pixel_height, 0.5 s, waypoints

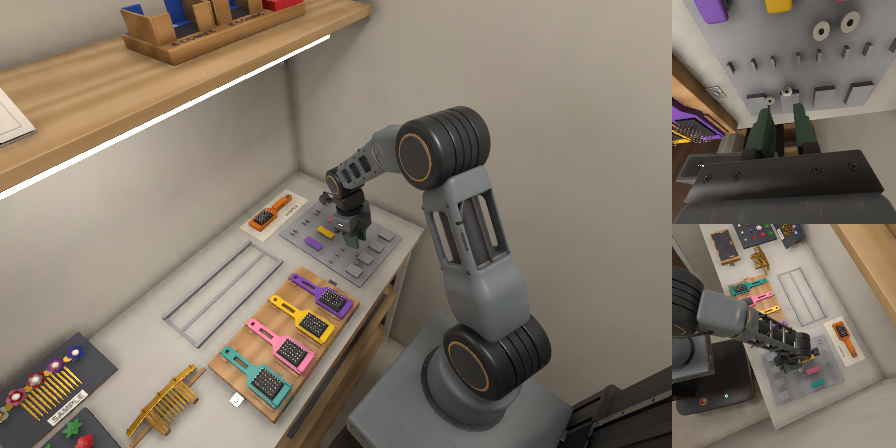R 56 678 578, 17 98 -14, 57 2 82, 25. Base. Camera 759, 0 73 68, 100 -1 0

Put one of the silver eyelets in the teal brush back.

R355249029500500499500 B500500500
